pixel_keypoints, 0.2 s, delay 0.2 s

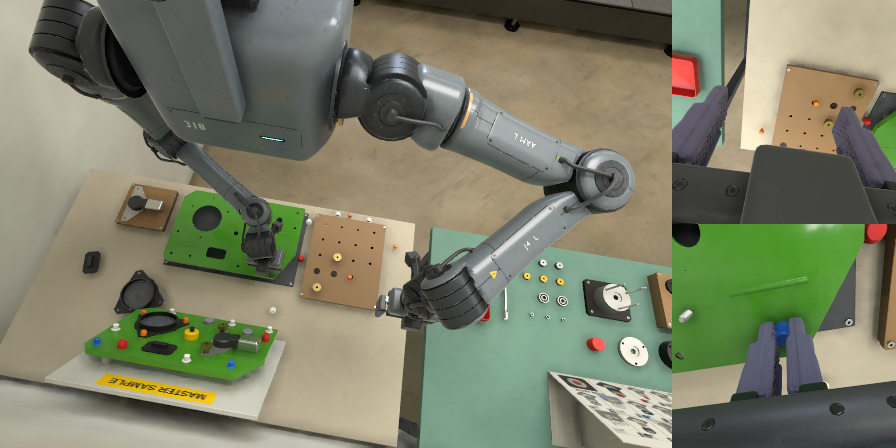R -201 133 1108, -5 40 92, 99 17 -2, 12. L 147 201 811, -5 40 92, -98 -18 2, 94. Base. Camera 1135, 5 -40 -92

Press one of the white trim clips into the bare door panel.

R428545499425561499441566499 L578617500 B500500500
